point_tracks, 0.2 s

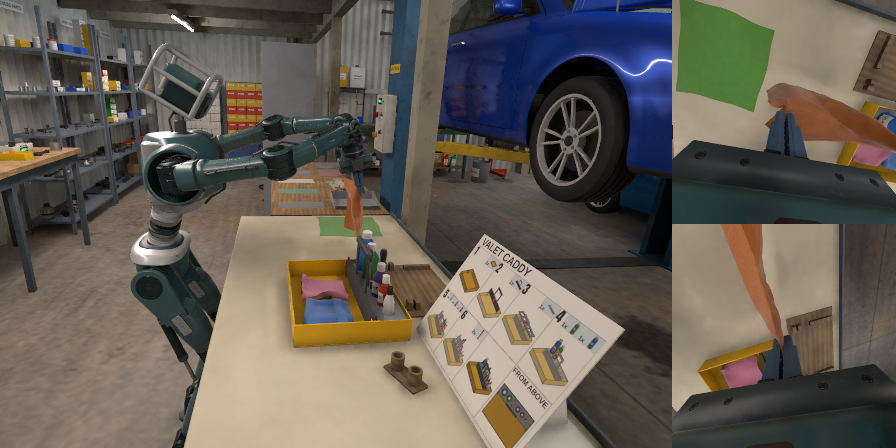R 84 -117 1383, 21 91 35, 96 -25 9, 2. L 48 -180 1567, 10 94 33, 17 32 -93, 3. Base. Camera 588, 4 -95 -31
0: (352.9, 154.4, 1.341)
1: (356.5, 189.5, 1.382)
2: (362.7, 188.0, 1.384)
10: (344.7, 145.3, 1.527)
11: (348.2, 177.0, 1.556)
12: (347.0, 175.8, 1.578)
base: (0.000, 0.000, 0.000)

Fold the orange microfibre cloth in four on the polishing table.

0: (346.4, 161.2, 1.340)
1: (350.4, 196.1, 1.381)
2: (356.1, 194.7, 1.383)
10: (338.9, 151.2, 1.527)
11: (342.8, 182.9, 1.555)
12: (341.6, 181.5, 1.578)
